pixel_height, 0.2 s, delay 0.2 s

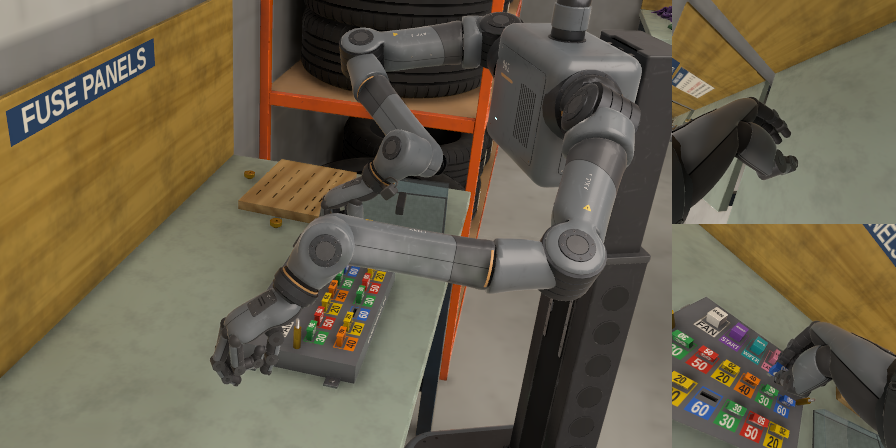R 45 718 1310, -1 100 1, -96 -1 28, 3, tips 17 37 122, 24 56 125, 6 56 124, -14 43 57. L -86 704 890, 1 100 -1, 94 -1 34, 30, tips 17 -24 124, 26 -70 125, 6 -70 124, -13 -40 67. Base. Camera 872, 2 46 89, 100 -5 0

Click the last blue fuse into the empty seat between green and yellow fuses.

R354272125499499499497t507537480i498478489m500481489r500500500 L249368168500500500501t500500500i500500500m500500500r500500500 B500500500
